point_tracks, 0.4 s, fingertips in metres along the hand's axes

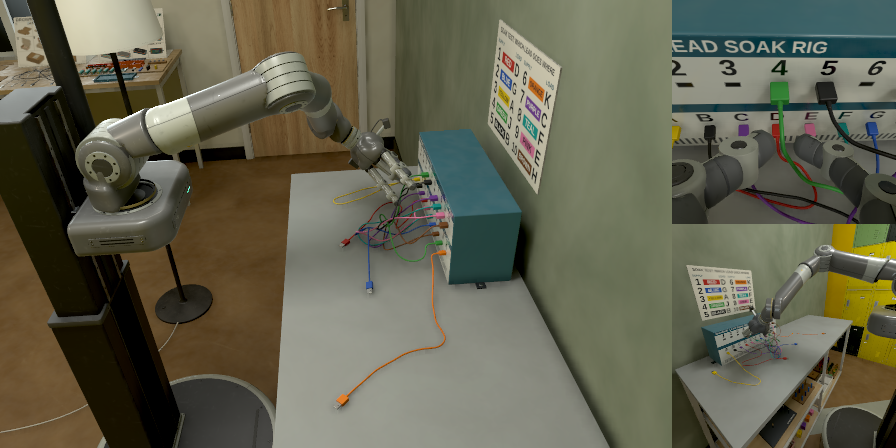R 196 -140 1511, 81 51 28, -5 54 -84, 14, tips 0 -19 176, 30 123 158, 0 18 178, -30 125 157. Base. Camera 893, -5 -83 -55
0: (370.2, 150.7, 1.477)
1: (403.2, 171.1, 1.525)
2: (403.9, 176.5, 1.497)
3 thumb: (0.000, -0.019, 0.176)
4 index: (0.030, 0.123, 0.158)
5 middle: (0.000, 0.018, 0.178)
6 ring: (-0.030, 0.125, 0.157)
base: (0.000, 0.000, 0.000)

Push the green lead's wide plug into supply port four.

0: (365.8, 138.6, 1.457)
1: (390.2, 167.6, 1.519)
2: (390.7, 172.9, 1.491)
3 thumb: (0.000, -0.019, 0.175)
4 index: (0.030, 0.125, 0.157)
5 middle: (0.000, 0.017, 0.178)
6 ring: (-0.030, 0.126, 0.156)
